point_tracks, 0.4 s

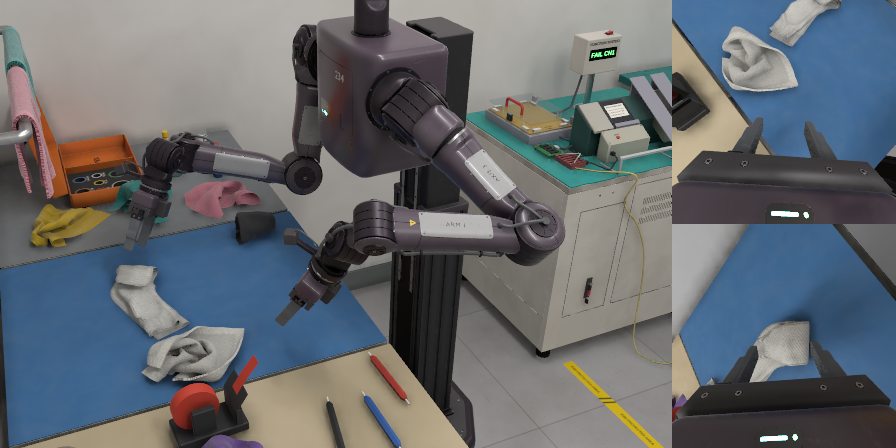R -450 43 1674, -34 93 11, 9 -9 99, 75. L -88 161 1421, -53 61 59, 35 -47 81, 59. Base. Camera 1744, -1 -86 -50
0: (151.5, 191.9, 1.660)
1: (127.1, 244.4, 1.627)
2: (142.2, 239.6, 1.721)
10: (321.7, 271.2, 1.351)
11: (297.1, 295.9, 1.453)
12: (280.6, 319.2, 1.390)
base: (0.000, 0.000, 0.000)

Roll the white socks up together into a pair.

0: (157.1, 203.2, 1.683)
1: (129.9, 253.8, 1.658)
2: (147.7, 248.9, 1.746)
10: (321.7, 271.0, 1.351)
11: (297.1, 295.8, 1.454)
12: (280.6, 319.0, 1.390)
